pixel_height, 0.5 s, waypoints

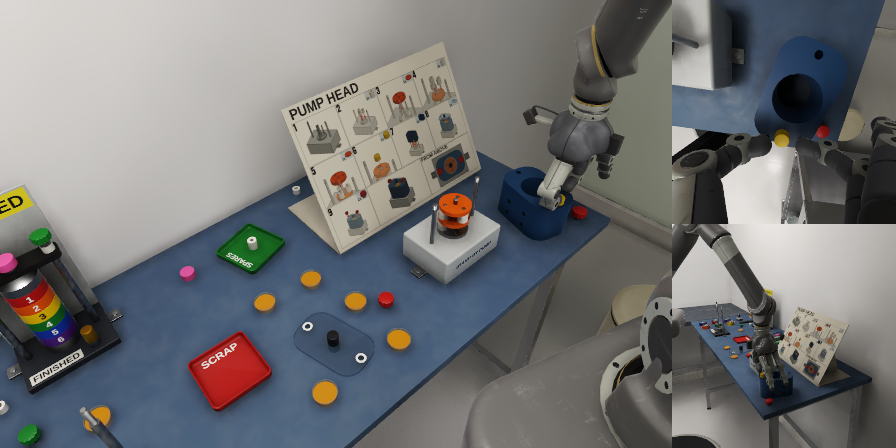R 383 608 708, -1 100 -1, 72 2 70, 28, tips 0 -27 159, 30 115 165, 0 24 160, -30 114 165. Base. Camera 703, -5 68 74, 100 7 0

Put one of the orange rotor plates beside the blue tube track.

R564183124500500500499t500501500i500509493m500501500r500510492 B500500500
